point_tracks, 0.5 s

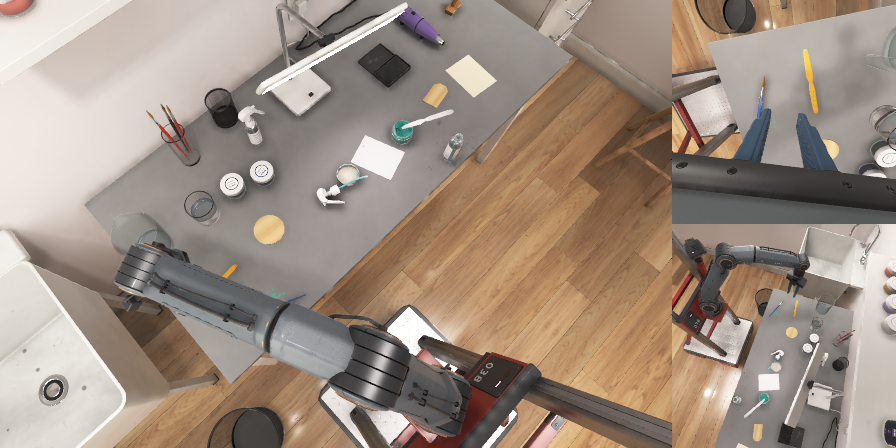R -298 161 978, 14 30 94, -44 -84 33, 40. Camera 1906, -1 -32 -95
0: (185.4, 282.7, 0.864)
1: (214.3, 301.9, 0.968)
2: (205.9, 279.6, 0.988)

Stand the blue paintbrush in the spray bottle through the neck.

0: (205.8, 317.4, 0.933)
1: (241.4, 325.5, 1.033)
2: (234.0, 303.4, 1.051)
